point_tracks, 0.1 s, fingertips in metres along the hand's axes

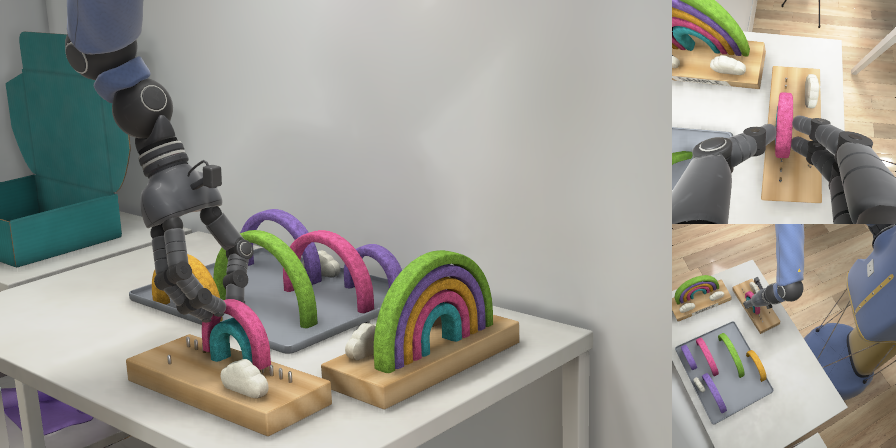R -146 94 1421, 39 92 -6, -68 24 -69, 19, tips 0 -21 176, 15 20 178, -15 20 178. Camera 1389, -6 -96 -27
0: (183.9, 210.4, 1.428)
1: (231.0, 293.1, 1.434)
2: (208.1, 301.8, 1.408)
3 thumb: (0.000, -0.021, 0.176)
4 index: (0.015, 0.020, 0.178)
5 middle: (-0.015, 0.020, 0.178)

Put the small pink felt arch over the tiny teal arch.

0: (183.5, 213.5, 1.429)
1: (226.3, 297.8, 1.430)
2: (212.0, 303.2, 1.414)
3 thumb: (0.000, -0.017, 0.175)
4 index: (0.015, 0.018, 0.177)
5 middle: (-0.015, 0.017, 0.177)
